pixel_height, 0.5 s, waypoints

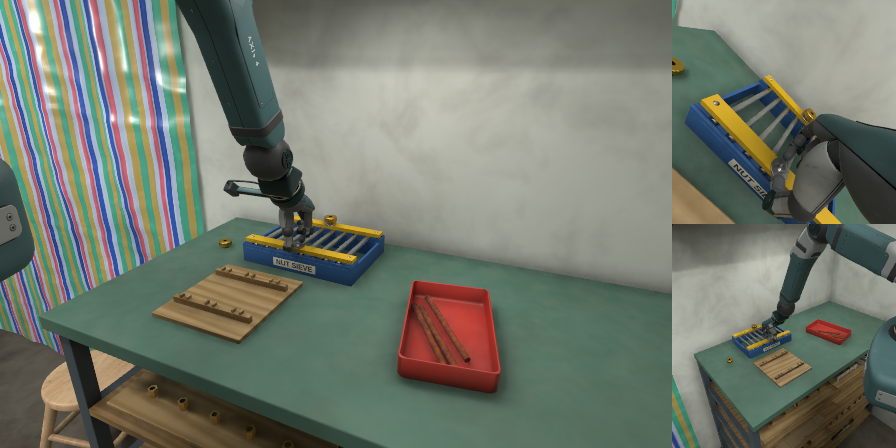R -75 342 764, 2 100 -1, 38 0 92, 14, tips 17 26 107, 17 66 108, 6 45 64. Base. Camera 393, 0 36 93, 100 0 0

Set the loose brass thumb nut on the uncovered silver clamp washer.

R298245054500500500510t499494499i499508499m500499509
